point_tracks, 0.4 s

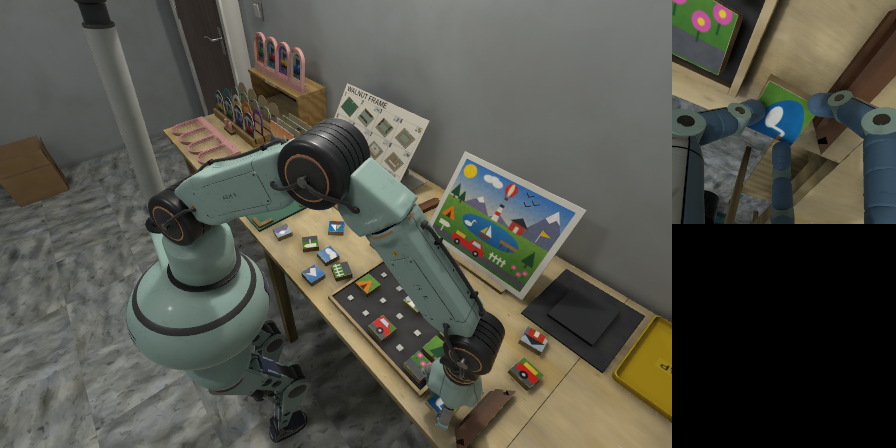R 221 360 704, 4 73 69, 60 53 -60, 43, tips 0 -27 145, 29 14 146, -27 13 146. Base. Camera 805, -4 -73 -69
0: (456.0, 376.0, 0.622)
1: (432.4, 388.5, 0.723)
2: (457.1, 414.9, 0.685)
3: (0.000, -0.027, 0.145)
4: (0.029, 0.014, 0.146)
5: (-0.027, 0.013, 0.146)
base: (0.000, 0.000, 0.000)

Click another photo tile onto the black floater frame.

0: (457.5, 373.2, 0.613)
1: (436.2, 389.2, 0.710)
2: (455.3, 409.5, 0.681)
3: (0.000, -0.026, 0.144)
4: (0.019, 0.011, 0.143)
5: (-0.018, 0.011, 0.143)
